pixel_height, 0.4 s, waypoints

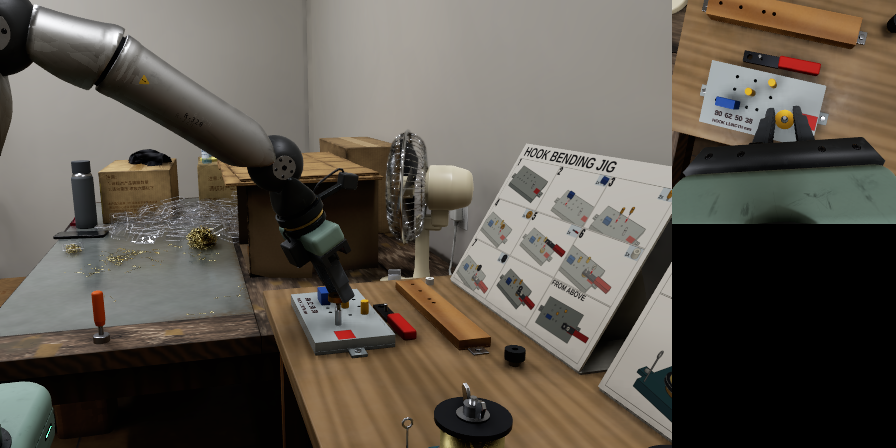R 2 299 898, 38 89 23, 51 0 -86, 25. Base. Camera 374, 0 21 98, 100 1 0

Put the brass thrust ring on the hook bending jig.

R338297062500499499490 B500500500
